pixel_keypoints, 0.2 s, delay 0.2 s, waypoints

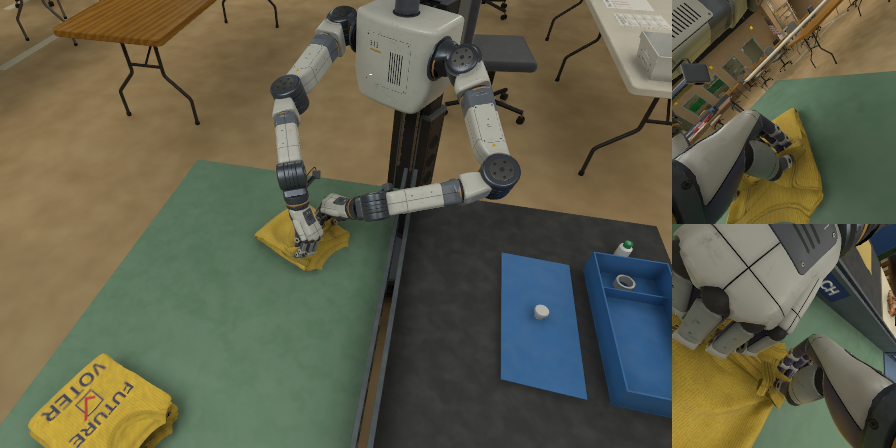R -97 64 1225, -37 66 65, 75 62 -21, 6, tips 15 36 124, 21 56 126, 3 57 126, -13 59 123, -30 61 110. L -14 -13 1300, -23 54 81, 75 62 -21, 6, tips 15 -37 124, 21 -58 126, 4 -58 125, -13 -59 123, -29 -59 110. Camera 1769, 0 -70 -71

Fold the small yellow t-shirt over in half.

R480492499459525501473544497t500487501i500514500m501513499r500510499l503512499 L505458499503502497489486501t499514500i499488499m500486500r501489499l502487499
